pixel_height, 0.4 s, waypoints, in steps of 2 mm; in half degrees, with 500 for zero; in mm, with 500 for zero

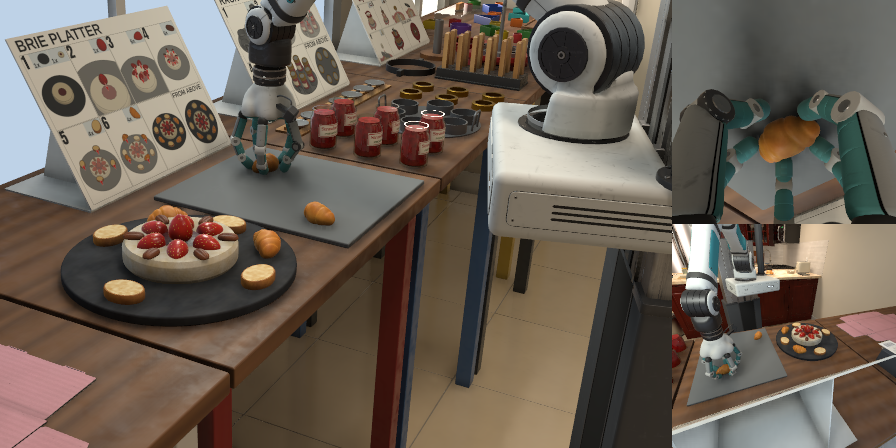R -103 526 1484, 0 100 0, -89 0 45, 51, tips 0 -34 147, 32 -10 146, 20 27 147, -20 27 147, -32 -10 146. Camera 1413, 2 40 92, 100 -4 0

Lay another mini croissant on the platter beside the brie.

R267160444500500500488t500508500i498500500m498497500r504495500l502500499
